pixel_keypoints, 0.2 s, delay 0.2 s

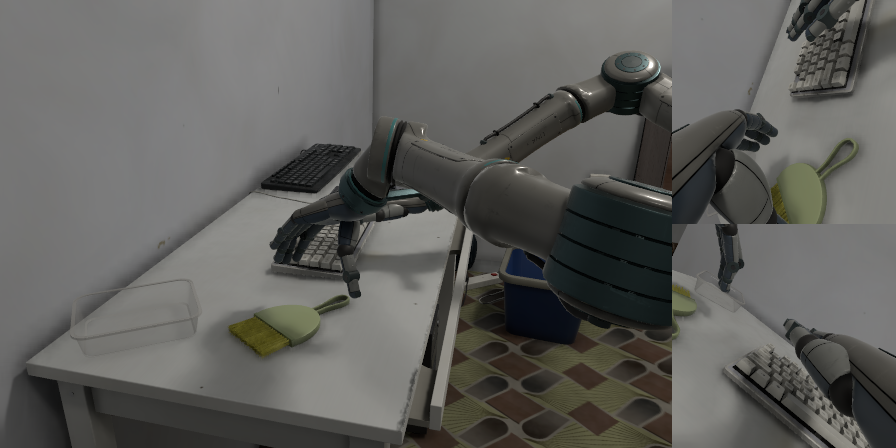R 48 42 1010, -44 86 25, -90 -43 -11, 26, tips 55 104 74, 26 140 93, 4 149 97, -18 142 92, -40 121 80. L -21 71 816, -20 96 19, 65 27 -71, 93, tips 15 22 117, 21 -113 113, 4 -115 117, -12 -114 114, -28 -109 93. Camera 434, -1 -93 -36

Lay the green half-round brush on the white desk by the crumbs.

R558444500539543500514525500i500500500m500500500r500500500l500500500 L454453457481599479432558481t500497500i500503501m500502501r500501501l500500500
